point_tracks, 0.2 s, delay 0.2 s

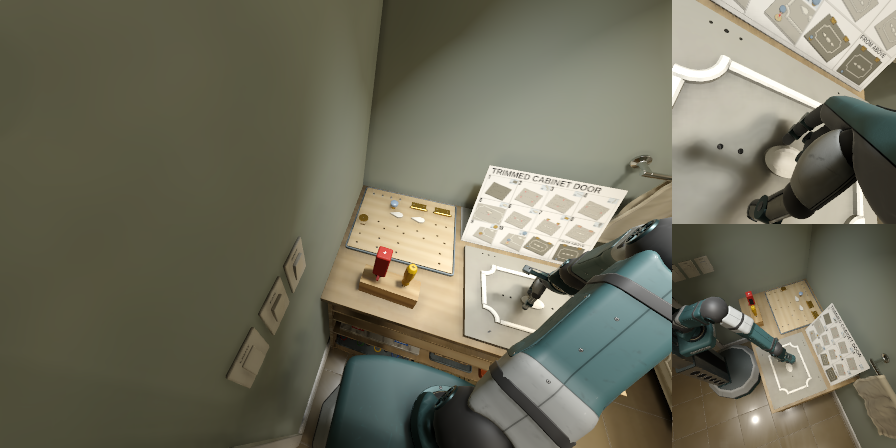R 615 236 804, -17 79 58, 67 -34 66, 49, tips 15 3 124, 15 90 126, 6 44 74. Base. Camera 837, 0 -62 -78
0: (552.9, 271.5, 0.734)
1: (525.8, 303.1, 0.782)
2: (529.4, 291.5, 0.827)
3: (0.015, 0.003, 0.124)
4: (0.015, 0.090, 0.126)
5: (0.006, 0.044, 0.074)
base: (0.000, 0.000, 0.000)

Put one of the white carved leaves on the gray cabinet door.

0: (557.7, 268.4, 0.719)
1: (529.8, 300.8, 0.766)
2: (533.3, 289.2, 0.811)
3: (0.016, 0.003, 0.124)
5: (0.007, 0.044, 0.074)
